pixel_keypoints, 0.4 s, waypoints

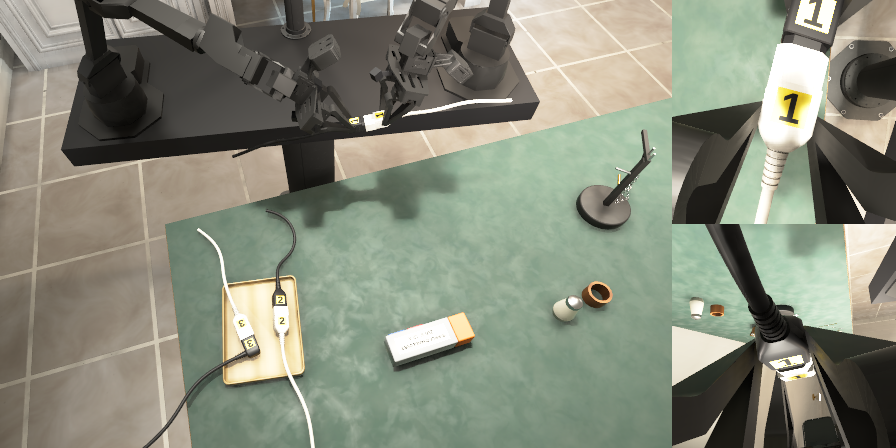R 26 -192 831, 80 33 50, -8 -76 64, 25. L 95 -203 827, -25 64 72, -10 -76 64, 27. Camera 1644, -1 -52 -85

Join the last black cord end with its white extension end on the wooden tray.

R459302501514357504511337500 L572252503547330499550348507
